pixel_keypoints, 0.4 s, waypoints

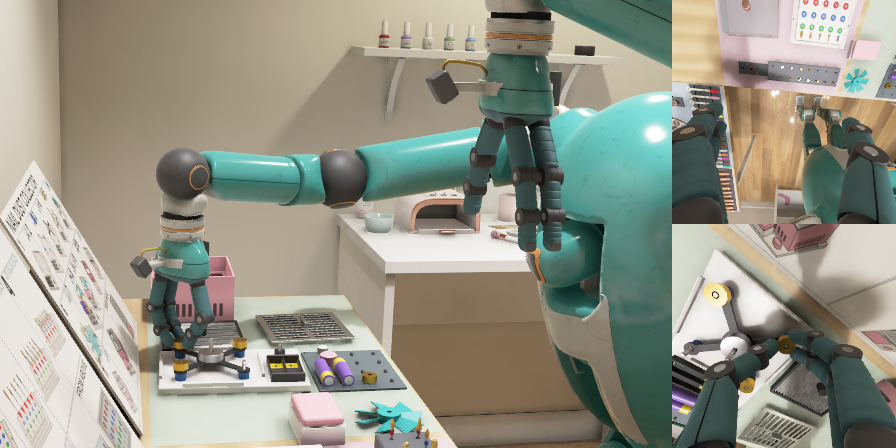R -218 160 1312, -4 97 22, -79 -17 59, 10, tips 0 -14 145, 12 13 146, -12 14 147. L 154 -8 851, -4 98 21, -25 -22 94, 126, tips 0 75 145, 12 -74 147, -12 -74 147. Base. Camera 481, 4 -98 -21

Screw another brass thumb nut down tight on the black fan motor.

R346545501344671499346663501t500511495i500494498m500491496 L676289501635462501702511500 B500500500
